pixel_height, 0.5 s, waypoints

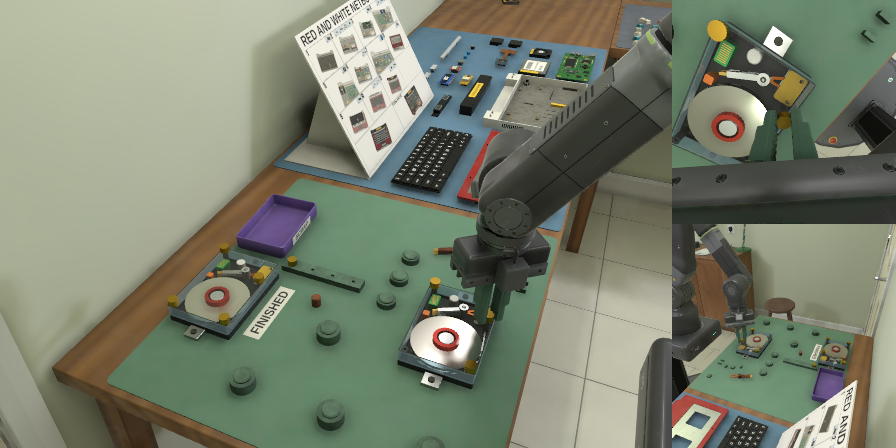R 198 571 575, 0 100 0, 97 0 23, 13. Base. Camera 616, -1 59 81, 100 2 0

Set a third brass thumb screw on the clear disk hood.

R489311043499639500487 B500500500
